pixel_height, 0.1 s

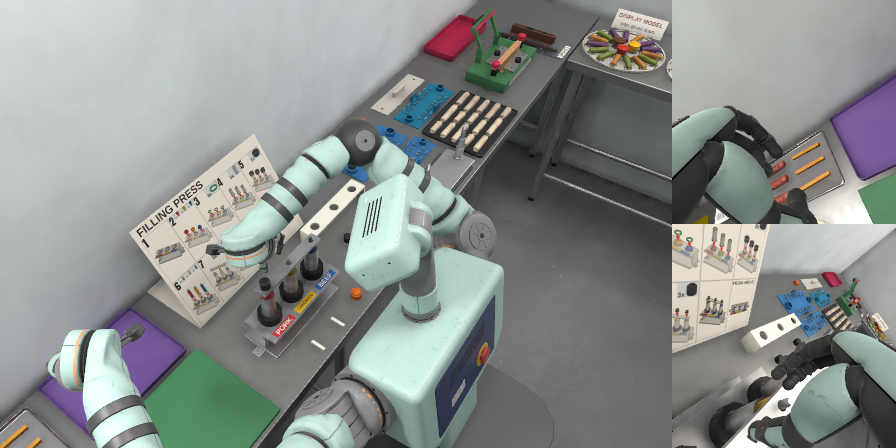R -143 937 737, 1 100 4, 35 -4 94, 39, tips 13 14 105, 21 65 106, 6 66 106. L -416 846 404, 0 100 0, 94 0 -35, 21, tips 14 -16 90, 14 -62 92, 5 -37 63. Base. Camera 1181, 0 75 67, 100 0 0

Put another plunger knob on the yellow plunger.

R277246224499500500507t500496500i499504499m500503500 L083383334500500500499t500500501m500500500 B500500500
